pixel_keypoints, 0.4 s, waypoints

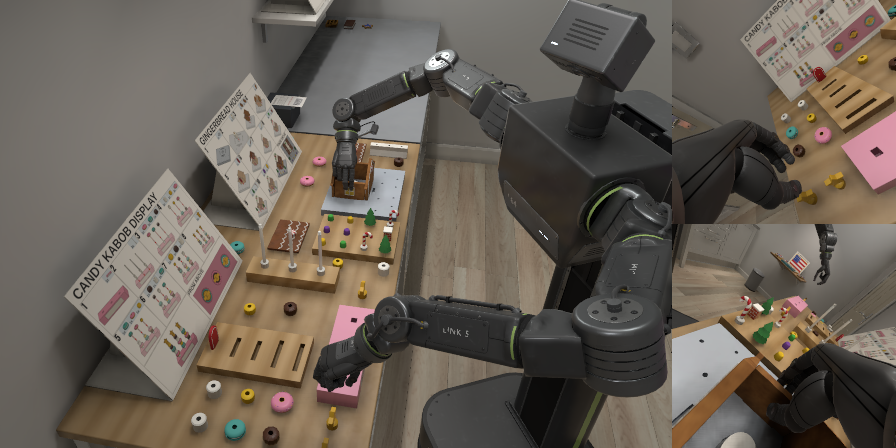R 40 -111 1604, 3 86 51, -12 51 -85, 16, tips 13 26 104, 18 55 106, 3 53 105, -8 34 56, -18 33 50. L 7 266 970, 1 78 62, 100 3 -6, 17, tips 13 -25 104, 20 -55 105, 5 -54 105, -8 -34 56, -18 -33 50. Base. Camera 969, -1 -79 -62

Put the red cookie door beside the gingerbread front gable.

R512374495514429498512440493t500498500i502500499m502501500r500500500l500500500 L503662500515733500490731500t500500500m500500500r500500500l501500501 B500500500
